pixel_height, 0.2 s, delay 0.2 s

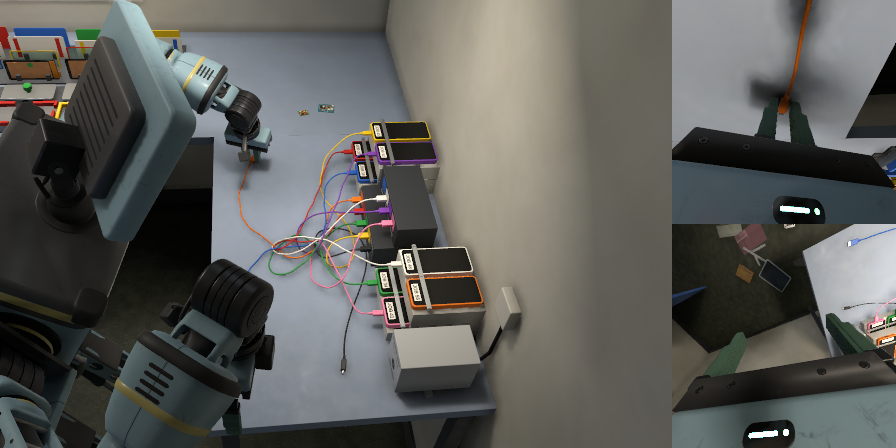R -75 802 414, 0 100 0, 7 0 100, 110. L -146 1167 1275, 6 96 26, -97 -1 24, 17. Base. Camera 1184, 5 74 67, 100 -7 0

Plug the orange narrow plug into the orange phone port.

R240385382 L251157014500500500483 B500500500
